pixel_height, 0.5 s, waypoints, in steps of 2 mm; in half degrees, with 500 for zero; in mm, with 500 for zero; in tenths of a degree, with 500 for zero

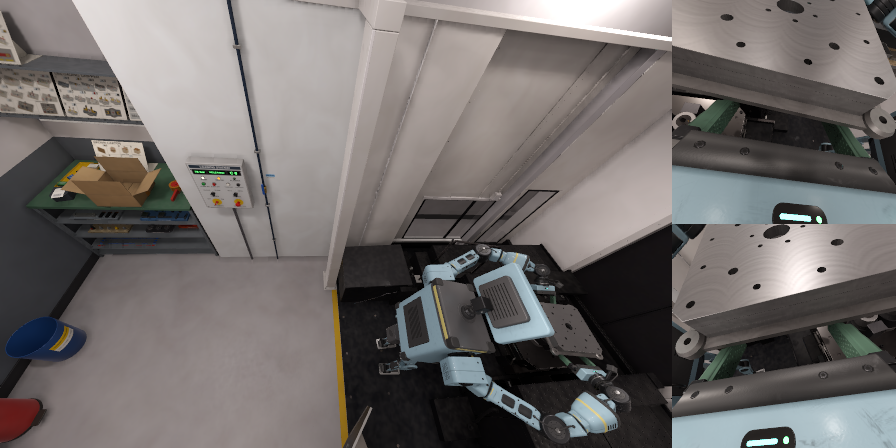R 1327 1176 193, 6 51 86, 100 1 -8, 110. L 1337 1178 438, 0 51 -86, -100 1 0, 110. Base. Camera 2476, 8 78 63, 99 -11 0

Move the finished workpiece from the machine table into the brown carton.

R569352656502497495500 L544306655499501496501 B500500475
